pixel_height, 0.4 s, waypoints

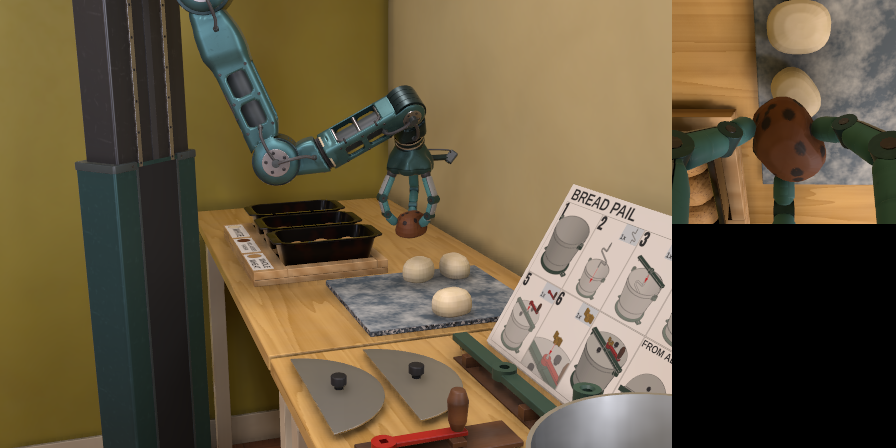R 146 387 1586, 0 100 0, -24 0 -97, 52, tips 0 -34 152, 29 17 152, -30 17 152. Base. Camera 529, 0 24 97, 100 1 0

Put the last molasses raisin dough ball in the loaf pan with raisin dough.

R378209142501466500484t500503500i497498499m503498500 B500500500
